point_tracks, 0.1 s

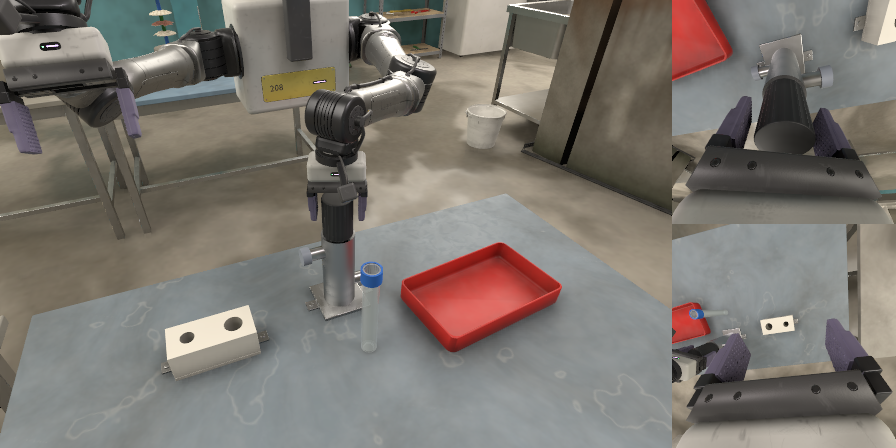R -283 -100 462, 19 97 18, -93 23 -29, 94. L 3 -26 739, 2 81 58, -100 0 4, 73. Camera 632, -2 -81 -58
0: (47.9, 20.0, 0.441)
1: (135.8, 124.8, 0.478)
2: (22.7, 142.2, 0.445)
10: (335.4, 146.9, 0.670)
11: (310.8, 208.7, 0.741)
12: (362.9, 208.6, 0.738)

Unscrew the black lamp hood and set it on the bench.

0: (48.3, 20.3, 0.441)
1: (136.1, 125.0, 0.479)
2: (23.0, 142.4, 0.445)
10: (335.5, 150.6, 0.674)
11: (311.0, 211.7, 0.745)
12: (362.8, 211.7, 0.742)
